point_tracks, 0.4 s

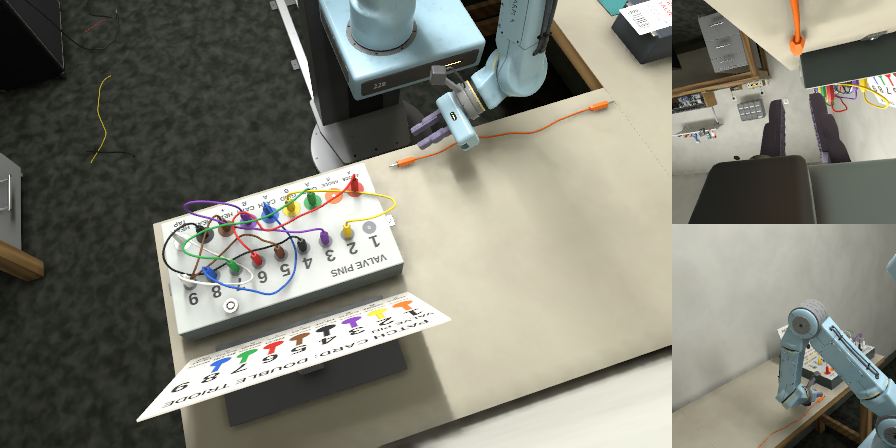R 158 -176 858, -79 47 39, 30 86 -42, 24. Camera 780, -7 -42 -91
0: (476.0, 94.0, 0.810)
1: (413.9, 121.8, 0.867)
2: (422.5, 139.5, 0.848)

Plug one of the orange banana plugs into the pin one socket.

0: (474.0, 98.2, 0.820)
1: (412.6, 125.3, 0.876)
2: (421.0, 142.9, 0.858)
